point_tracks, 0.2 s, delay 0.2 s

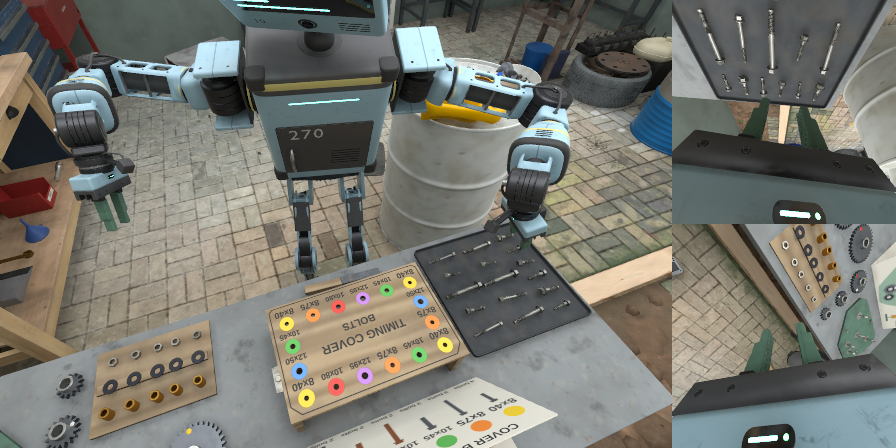R -501 -5 764, 7 90 42, -8 43 -90, 33. L 467 32 846, 35 53 77, -19 -77 61, 40. Base. Camera 838, -2 -64 -77
0: (97.3, 169.9, 0.713)
1: (124.0, 216.0, 0.788)
2: (108.5, 225.7, 0.740)
10: (522.6, 209.1, 0.754)
11: (512.8, 226.5, 0.865)
12: (525.1, 245.1, 0.828)
base: (0.000, 0.000, 0.000)

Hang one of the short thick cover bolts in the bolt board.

0: (97.3, 169.9, 0.713)
1: (124.0, 216.1, 0.788)
2: (108.4, 225.8, 0.740)
10: (503.3, 209.7, 0.850)
11: (500.8, 222.0, 0.959)
12: (513.3, 238.0, 0.923)
